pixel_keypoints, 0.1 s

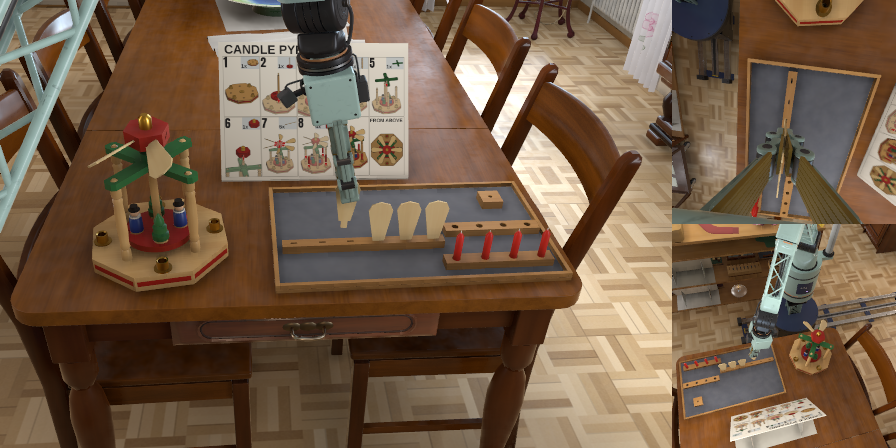R 22 -62 1219, 16 81 57, -10 -56 82, 1. Base. Camera 1544, 4 -82 -57

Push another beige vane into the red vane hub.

R500335495495433486494428483 B500500500
